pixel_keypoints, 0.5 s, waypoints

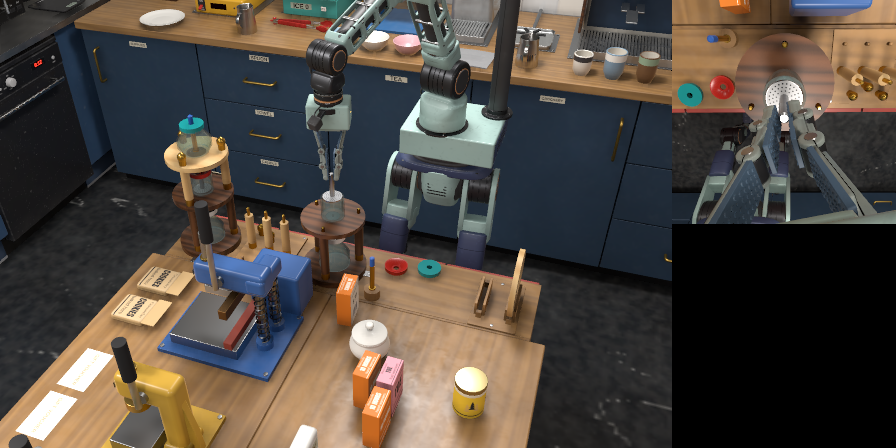R -11 -125 1624, 3 80 60, -99 -4 10, 10. Base. Camera 1172, -3 -80 -60

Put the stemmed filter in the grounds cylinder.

R493359505499426505490426505 B500500500
